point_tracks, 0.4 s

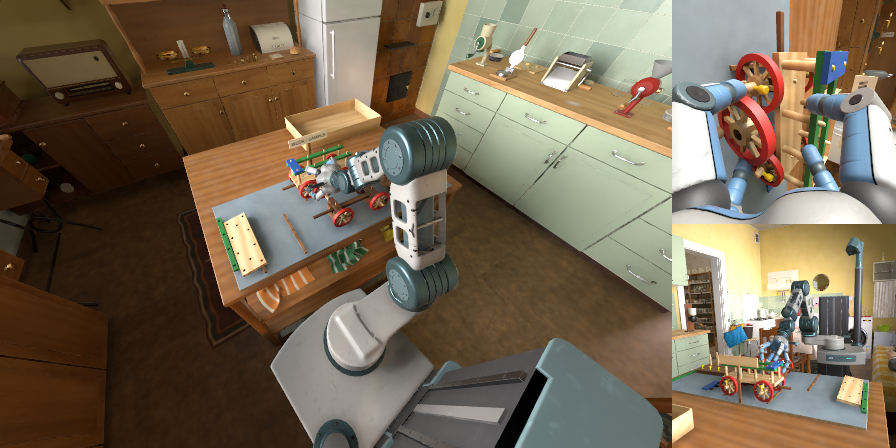R -61 -182 884, -42 -21 88, 40 -91 -2, 95, tips 0 -68 157, 47 0 157, 0 46 156, -72 0 157. Base. Camera 1490, 0 -62 -79
0: (331.9, 177.8, 0.778)
1: (313.7, 190.4, 0.885)
2: (325.4, 163.5, 0.882)
3: (0.000, -0.068, 0.157)
4: (0.047, 0.000, 0.157)
5: (0.000, 0.046, 0.156)
6: (-0.072, 0.000, 0.157)
base: (0.000, 0.000, 0.000)

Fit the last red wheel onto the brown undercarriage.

0: (332.2, 183.0, 0.796)
1: (315.1, 192.9, 0.903)
2: (325.1, 170.1, 0.901)
3: (0.000, -0.057, 0.157)
6: (-0.053, 0.000, 0.158)
